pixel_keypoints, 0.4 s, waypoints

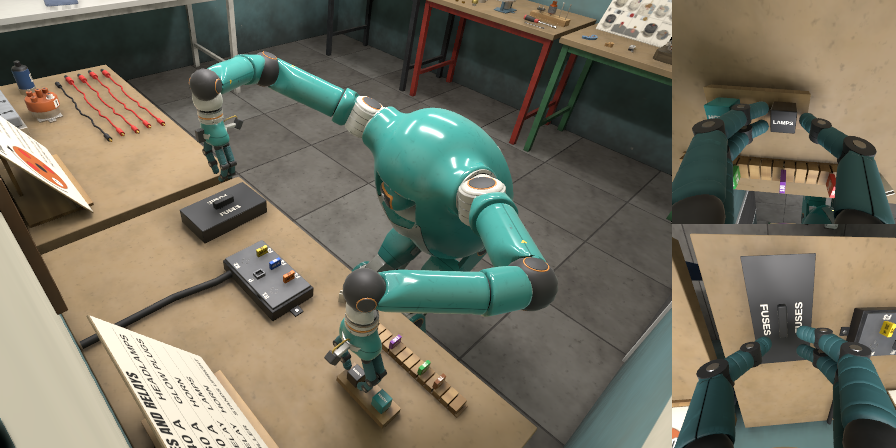R -307 -138 1193, -1 80 60, 70 44 -56, 27, tips 0 -23 146, 12 22 147, -12 22 147. L 41 293 890, -3 78 62, -67 -48 57, 34, tips 0 26 145, 12 -25 146, -12 -25 147. Base. Camera 1641, 6 -76 -65

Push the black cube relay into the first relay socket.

R377359500378415502390427498t500499500i500500500m500500500 L523662500512708496527730503t500495500i500506500m500507500 B500501500
